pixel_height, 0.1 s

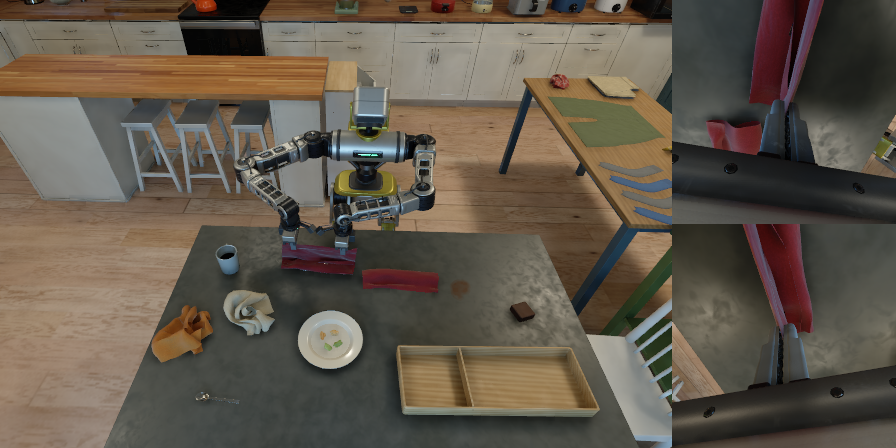R -172 1094 1061, 0 99 11, -11 11 -99, 2. L 17 1106 1044, 1 99 11, 11 -11 99, 2. Base. Camera 1210, -1 68 73, 100 1 0

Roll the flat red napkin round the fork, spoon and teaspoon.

R292249110501500500502 L342254099501500500498 B500500500
